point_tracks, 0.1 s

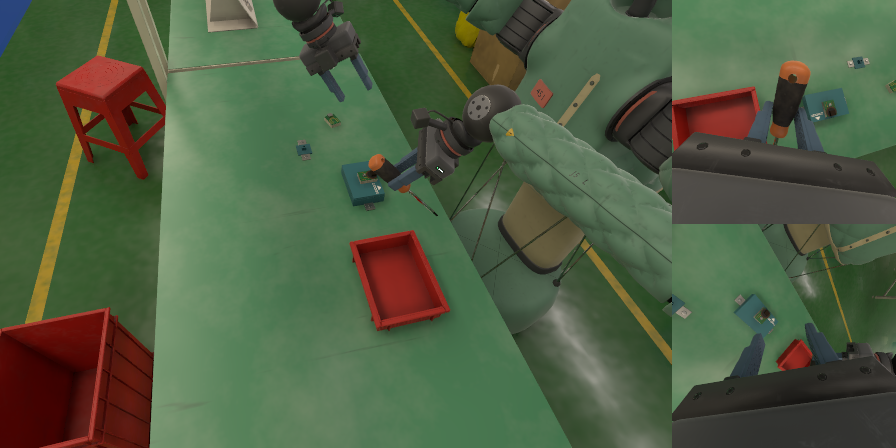R 37 -287 804, 52 60 61, 84 -20 -51, 57. L 120 -93 745, -62 39 68, 18 -78 61, 32. Camera 718, 2 -61 -79
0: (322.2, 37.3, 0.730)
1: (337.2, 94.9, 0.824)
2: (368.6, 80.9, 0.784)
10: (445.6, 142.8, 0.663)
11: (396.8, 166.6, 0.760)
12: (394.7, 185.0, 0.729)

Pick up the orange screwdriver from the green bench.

0: (329.1, 37.7, 0.727)
1: (345.2, 96.8, 0.815)
2: (375.7, 84.0, 0.768)
10: (447.7, 138.3, 0.670)
11: (399.8, 158.8, 0.769)
12: (394.9, 172.6, 0.745)
